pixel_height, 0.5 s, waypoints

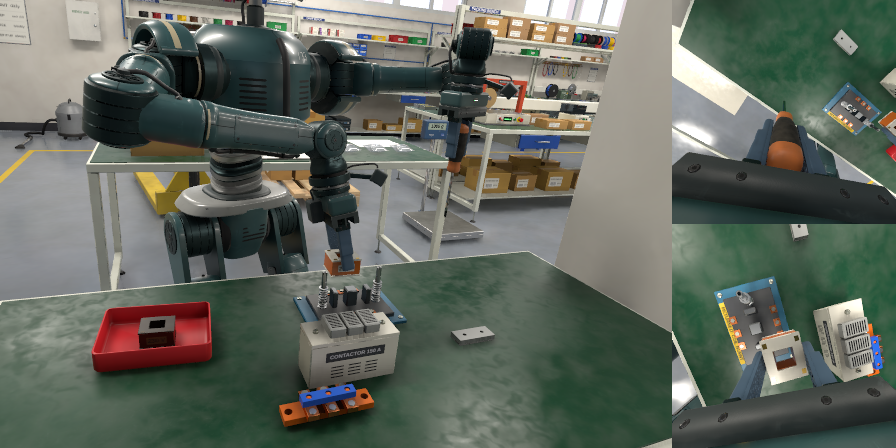R 37 335 727, 23 97 -8, 30 -14 -94, 48. L 267 170 949, 0 100 0, -71 0 -70, 29. Base. Camera 470, 3 35 94, 100 -8 0

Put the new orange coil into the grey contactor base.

R350269091501496500490 L455150300500500500472 B500500500
